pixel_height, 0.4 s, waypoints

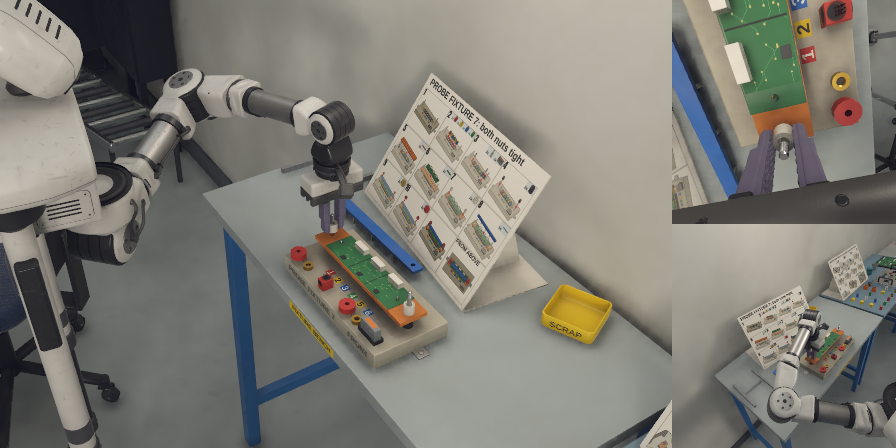R -8 1001 1309, 0 100 0, -86 0 -52, 19. Base. Camera 1097, 0 61 79, 100 0 0

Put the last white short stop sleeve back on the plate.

R331227083500500500513 B500500500
